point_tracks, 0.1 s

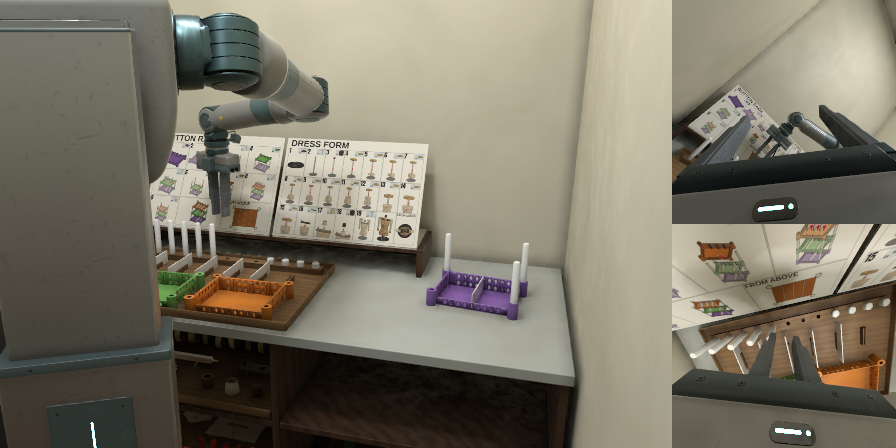R -325 -36 1750, 1 96 28, 79 17 -59, 30. L -585 -145 1470, 37 -60 71, 38 -61 -70, 128. Base. Camera 624, 0 -96 -28
0: (217.3, 168.3, 1.716)
1: (214.0, 208.7, 1.765)
2: (226.0, 211.5, 1.736)
10: (53.7, 190.1, 1.385)
11: (91.8, 140.0, 1.419)
12: (85.7, 182.3, 1.522)
base: (0.000, 0.000, 0.000)

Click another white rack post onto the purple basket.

0: (208.2, 171.5, 1.725)
1: (204.6, 211.6, 1.773)
2: (216.7, 214.4, 1.745)
10: (53.8, 190.0, 1.385)
11: (91.9, 140.0, 1.419)
12: (85.9, 182.2, 1.522)
